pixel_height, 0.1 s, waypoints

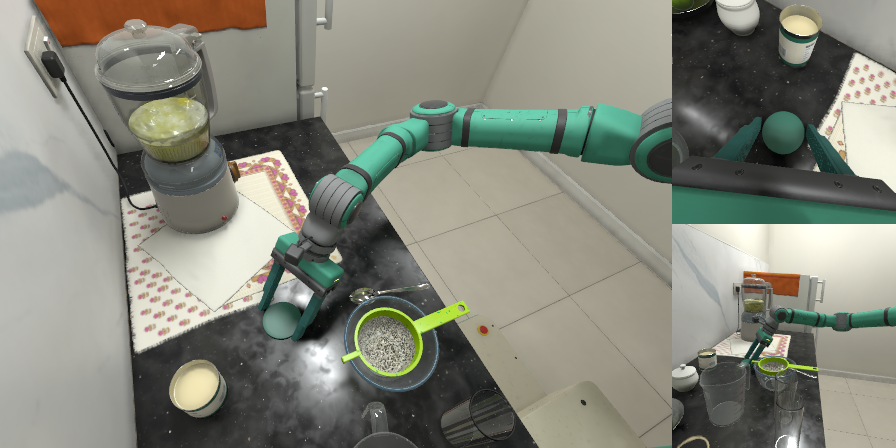R -62 649 266, -34 85 -41, -77 0 64, 83. Camera 668, 6 78 62, 100 -7 0

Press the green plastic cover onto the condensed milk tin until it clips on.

R280317019500500500486
